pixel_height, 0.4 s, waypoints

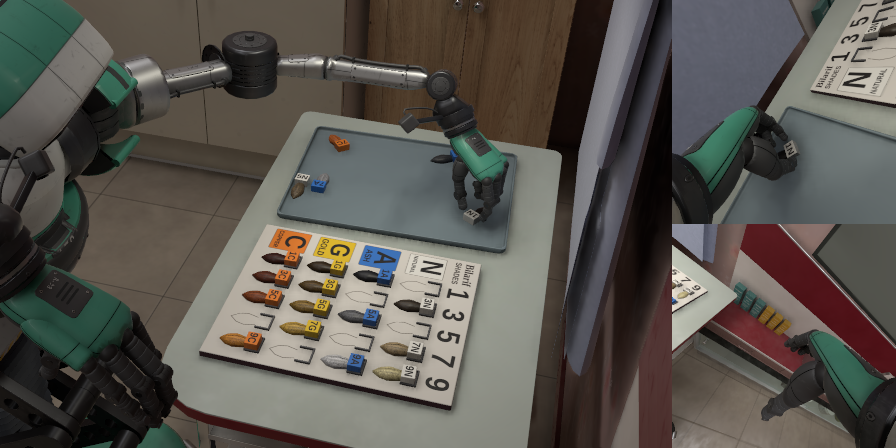R -197 622 549, 0 100 0, 97 0 -26, 96, tips 15 -12 123, 21 106 124, 4 106 125, -13 107 122, -28 104 102. L 261 921 1221, 2 100 -2, -68 3 73, 17, tips 15 -25 125, 16 -69 126, 6 -43 74, -10 -40 66, -22 -39 60. Base. Camera 950, 1 62 79, 100 -2 0

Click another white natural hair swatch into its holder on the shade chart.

R106381328 L471212022500500500483t501492499i501510499m500500499r500500500l501500500 B500500500
